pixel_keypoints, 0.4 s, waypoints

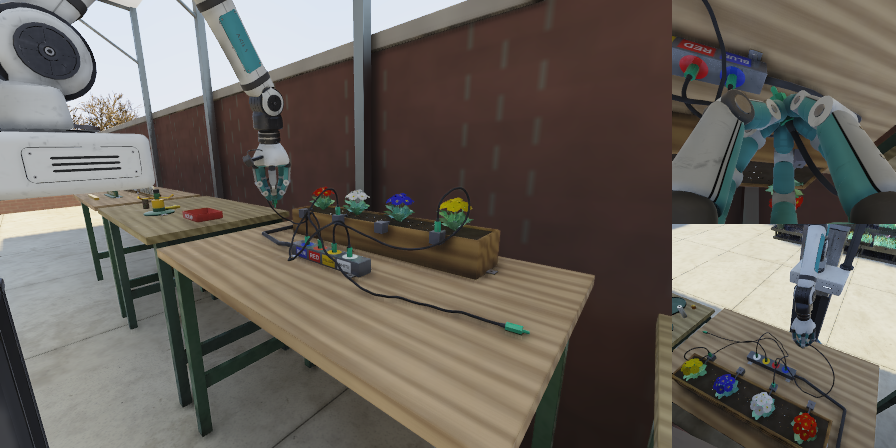R -182 -87 917, 0 92 40, -21 -39 89, 11, tips 0 -9 144, 11 -4 148, 10 12 146, -9 12 145, -11 -3 149. Base. Camera 1119, -3 -97 -22

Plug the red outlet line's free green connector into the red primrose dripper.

R443396587447451608446446594t500501500i488504493m495495497r504496497l513504493 B500500500
